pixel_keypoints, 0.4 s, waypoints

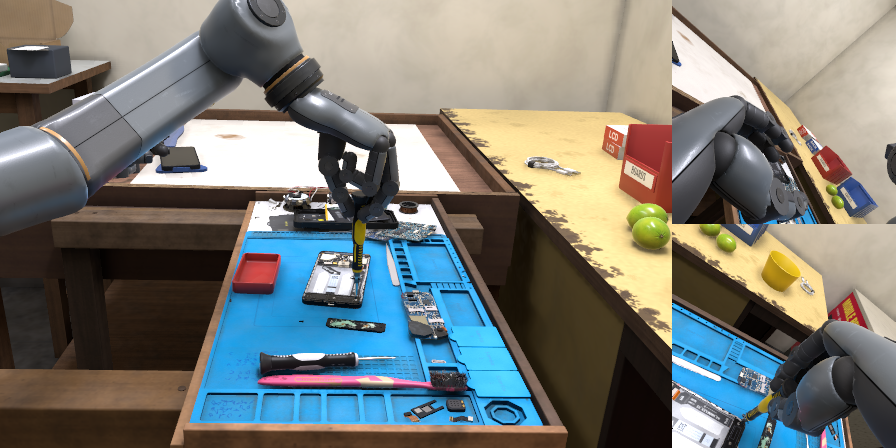R 26 -21 693, 4 93 36, 99 2 -17, 4, tips 17 35 123, 24 56 125, 6 54 124, -14 43 56. L -227 -92 759, 100 7 -3, -6 40 -92, 43, tips 17 -17 124, 26 -76 125, 6 -76 125, -13 -40 67. Camera 353, 3 -93 -36

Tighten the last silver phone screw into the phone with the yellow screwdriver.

R518310506514472504531473500t502511497i500493497m500495497r500500500 L218377502305398502322375502t500500500i500500500m500500500r500500500
